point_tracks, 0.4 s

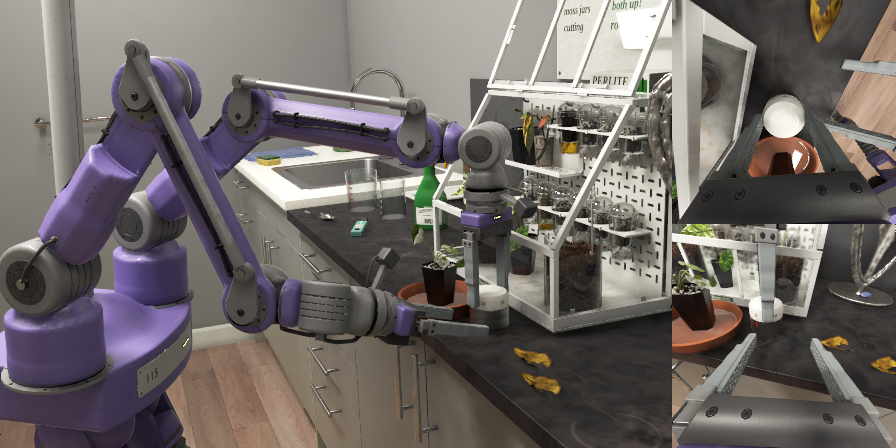R 192 150 1123, 87 15 46, 44 18 -88, 80. L 245 111 1183, 7 97 23, -77 20 -60, 61. Camera 1340, -7 -97 -23
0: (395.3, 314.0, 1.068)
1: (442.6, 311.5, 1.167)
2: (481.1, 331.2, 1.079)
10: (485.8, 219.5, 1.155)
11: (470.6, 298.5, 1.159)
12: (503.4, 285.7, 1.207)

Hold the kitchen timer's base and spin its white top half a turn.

0: (397.2, 314.2, 1.069)
1: (444.2, 311.7, 1.169)
2: (482.8, 331.3, 1.081)
10: (490.7, 225.0, 1.124)
11: (477.2, 305.4, 1.130)
12: (506.7, 293.5, 1.173)
